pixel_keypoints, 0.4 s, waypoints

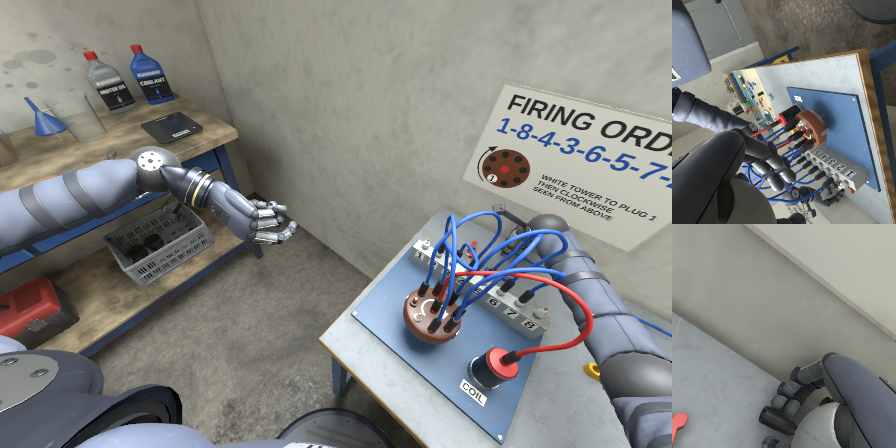R 516 73 774, -5 64 77, 68 -54 49, 25, tips 15 26 125, 24 67 126, 7 67 125, -10 40 66, -21 39 59. L -102 -10 504, 77 -9 63, -42 -82 39, 28, tips 15 -25 124, 24 -69 126, 6 -69 126, -10 -40 66, -21 -39 60. Base. Camera 637, 0 -67 -74

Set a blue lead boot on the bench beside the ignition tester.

R694497501667539504671530497t500506500i500494500m500495500r500500500l500500500 L383499501443477499451504503t501500500i500500500m500500500r500500500l500499499 B500500500
